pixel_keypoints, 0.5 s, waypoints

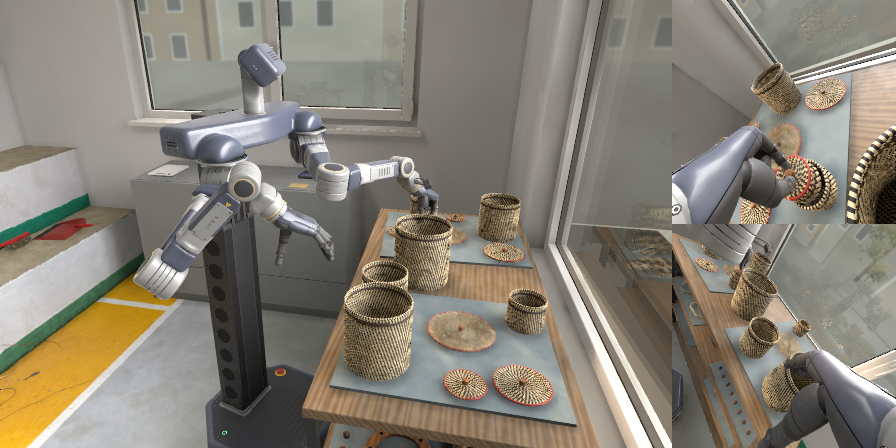R -78 77 1081, 4 92 40, 96 -15 25, 96, tips 15 -12 123, 21 106 124, 4 106 125, -13 107 122, -28 104 102. L 321 -19 1613, 4 92 40, -85 24 -47, 2, tips 15 -33 124, 16 -56 125, 7 -45 62, -10 -43 56, -22 -42 51. Base. Camera 752, -1 -92 -39

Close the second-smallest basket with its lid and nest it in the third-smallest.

R463477500t500500500 L590460510587508511590506508t502486495i502514495m500500501r500500500l500500500 B500500500
